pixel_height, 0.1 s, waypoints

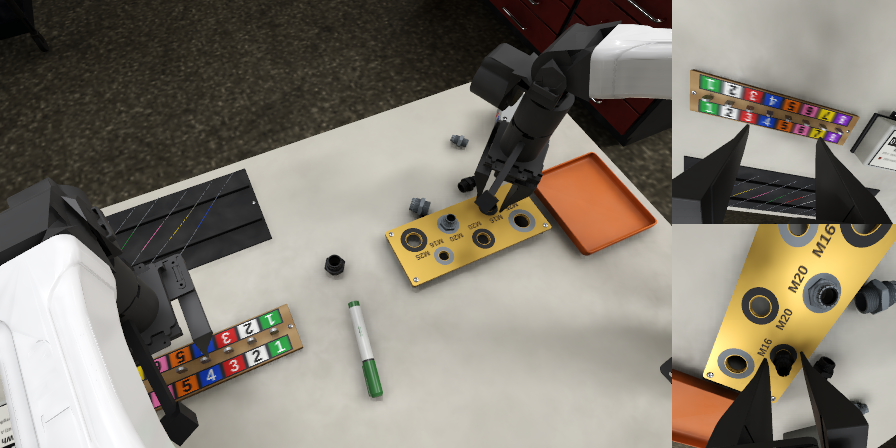R 236 574 345, -1 100 0, -89 -1 45, 36. L -205 497 80, -5 100 -2, -88 -5 -47, 75. Camera 612, -2 88 47, 100 3 0

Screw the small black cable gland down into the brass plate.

R491201038501404500500 L171365115500500500500
